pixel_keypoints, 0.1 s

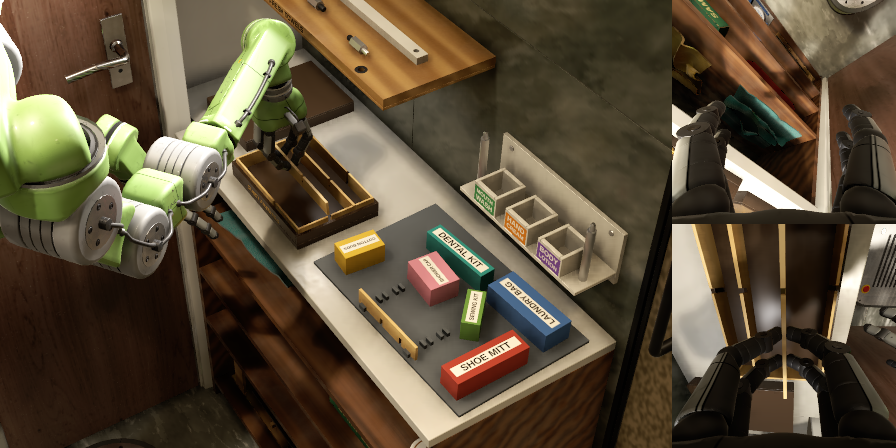R -91 -122 2018, 8 69 72, -85 43 -32, 0, tips 18 -7 146, 18 8 146, -18 8 146, -18 -7 146. L -288 5 2041, 33 55 76, -93 5 37, 126, tips 18 74 147, 18 -74 147, -18 -74 147, -18 74 147. Base. Camera 2152, -1 -74 -68

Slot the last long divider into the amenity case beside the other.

R441324501454396501444403501t500517491i500475486m500475486r500524486 L312446500308506500378500500 B500500500
